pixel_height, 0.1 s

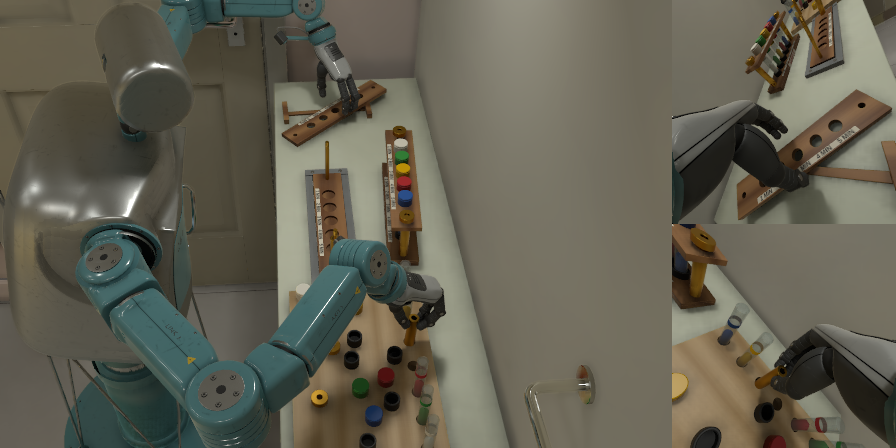R 133 986 738, -1 100 0, 96 1 27, 9, tips 14 35 123, 21 61 126, 4 57 124. L 2 1018 1394, 0 100 0, -67 0 74, 68, tips 15 -5 124, 21 -88 126, 5 -88 125. Base. Camera 1066, 0 72 70, 100 0 0

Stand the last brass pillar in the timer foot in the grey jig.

R413308111500500500491t503516494i499485495m500496499 L334099048500500500499t500499500i500500500m500500500 B500500500
